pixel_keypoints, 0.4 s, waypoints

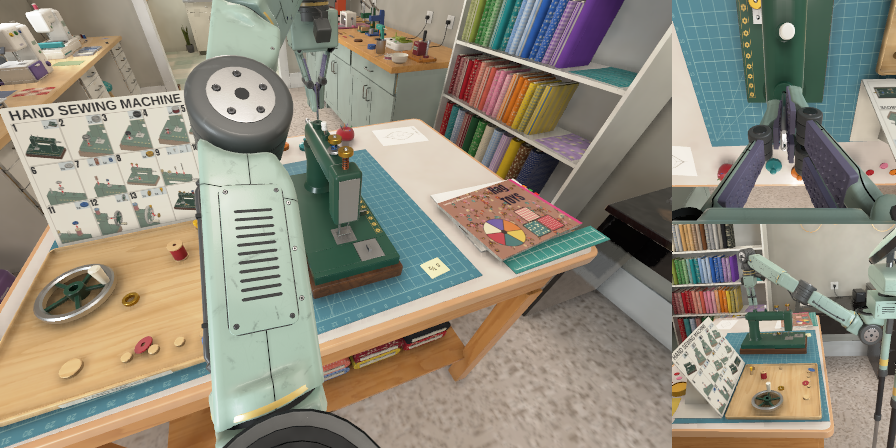R -41 -255 572, 2 75 67, -95 21 -21, 3. Base. Head -17 43. Camera 481, 0 -73 -68

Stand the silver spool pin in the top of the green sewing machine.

R477215482484317499476318502 B500500500
